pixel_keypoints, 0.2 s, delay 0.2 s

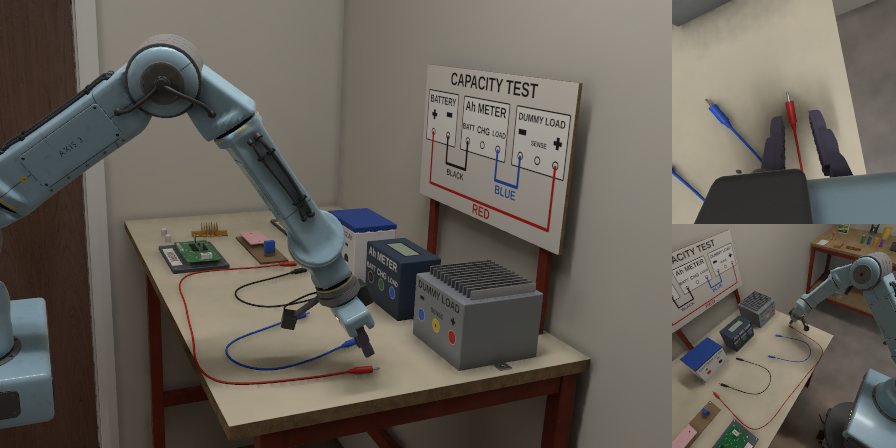R 41 190 1175, 37 85 36, 29 27 -92, 26. Base. Camera 551, 3 -96 -27

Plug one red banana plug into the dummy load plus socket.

R496586500519668500528686500 B500500500
